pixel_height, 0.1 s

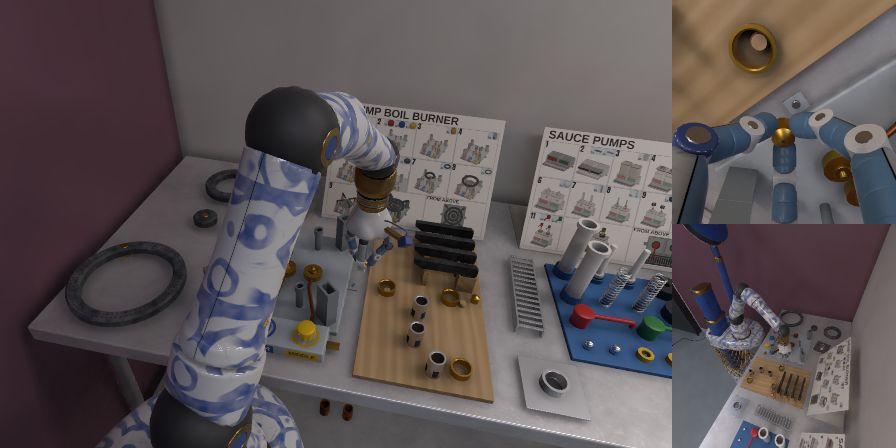R 96 622 657, 1 100 1, -97 1 -23, 11, tips 0 -14 146, 11 6 146, -12 7 146. Base. Camera 701, 4 62 78, 100 -6 0

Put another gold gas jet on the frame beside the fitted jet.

R348260079499448500489t500513493i484491490m516491491 B500500500
